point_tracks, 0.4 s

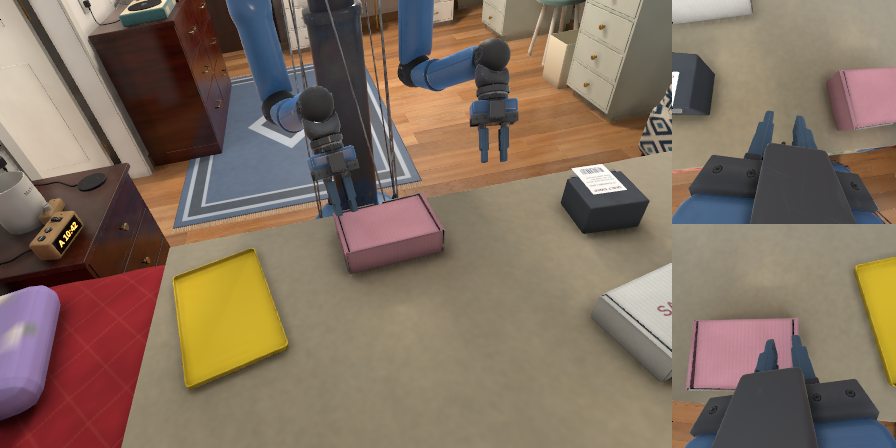R 20 -33 887, 28 95 10, -94 29 -19, 23. L 355 -151 941, 3 100 3, -99 3 15, 30. Base. Camera 716, -14 -73 -66
0: (328.7, 152.1, 0.875)
1: (354.1, 204.3, 0.891)
2: (335.2, 210.2, 0.883)
10: (492.0, 101.8, 0.937)
11: (481.4, 156.3, 0.945)
12: (504.6, 155.2, 0.937)
base: (0.000, 0.000, 0.000)

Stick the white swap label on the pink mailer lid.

0: (333.9, 148.3, 0.873)
1: (356.8, 202.0, 0.885)
2: (337.0, 206.7, 0.883)
10: (528.2, 92.5, 0.935)
11: (522.1, 146.8, 0.932)
12: (540.9, 146.0, 0.944)
